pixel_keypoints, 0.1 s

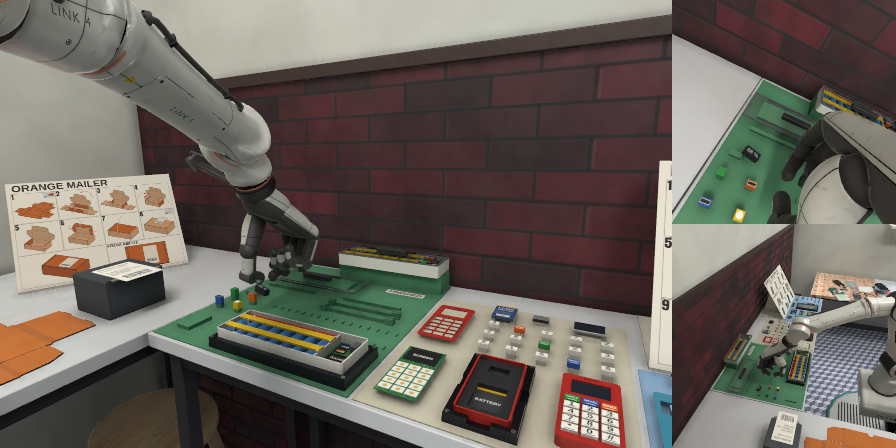R -129 111 779, -18 97 19, 61 -4 79, 5, tips 24 48 155, 25 86 157, 9 62 106, -14 57 94, -30 56 84. Base. Camera 309, -3 -98 -20

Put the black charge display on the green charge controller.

R443495557427582564435581557t500501500i500500500m500500500r500500500l500500500 B500500500
